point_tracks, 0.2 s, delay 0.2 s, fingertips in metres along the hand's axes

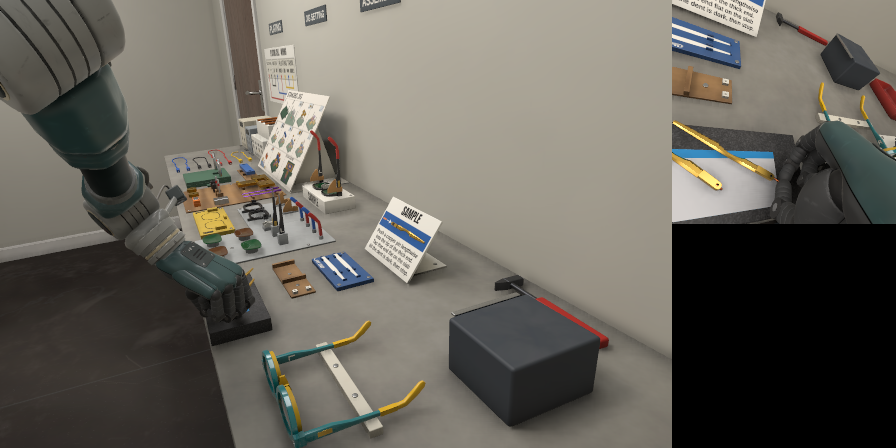R -163 144 686, 9 90 42, 98 0 -20, 0, tips 18 40 106, 19 51 108, 7 44 70, -10 41 62, -22 40 57. Base. Camera 382, -7 -93 -35
0: (210.0, 249.1, 0.635)
1: (219.9, 319.3, 0.688)
2: (232.4, 319.9, 0.684)
3 thumb: (0.018, 0.040, 0.106)
4 index: (0.019, 0.051, 0.108)
5 middle: (0.007, 0.044, 0.070)
6 ring: (-0.010, 0.041, 0.062)
7 little: (-0.022, 0.040, 0.057)
base: (0.000, 0.000, 0.000)

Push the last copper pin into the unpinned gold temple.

0: (210.4, 249.0, 0.637)
1: (220.2, 319.1, 0.689)
2: (232.8, 319.7, 0.685)
4 index: (0.020, 0.050, 0.107)
7 little: (-0.021, 0.040, 0.056)
